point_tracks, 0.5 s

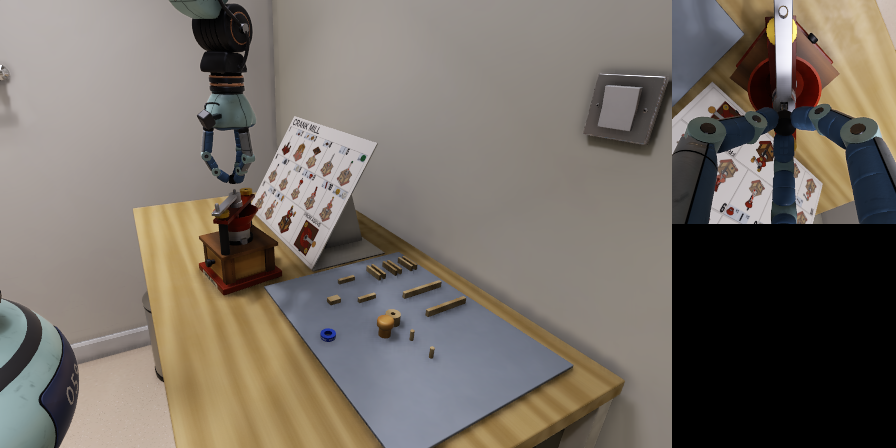R -195 -94 765, -3 92 38, -77 -26 58, 13, tips 0 -14 146, 13 7 146, -12 7 145. Base. Camera 428, 3 -92 -39
0: (227.8, 108.7, 0.719)
1: (237.9, 175.3, 0.755)
2: (227.3, 172.0, 0.774)
3: (0.000, -0.014, 0.146)
4: (0.013, 0.007, 0.146)
5: (-0.012, 0.007, 0.145)
base: (0.000, 0.000, 0.000)

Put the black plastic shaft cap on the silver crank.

0: (228.2, 112.0, 0.720)
1: (236.1, 177.6, 0.761)
2: (229.6, 175.5, 0.773)
3: (0.000, 0.001, 0.138)
4: (-0.006, -0.004, 0.134)
5: (0.005, -0.003, 0.134)
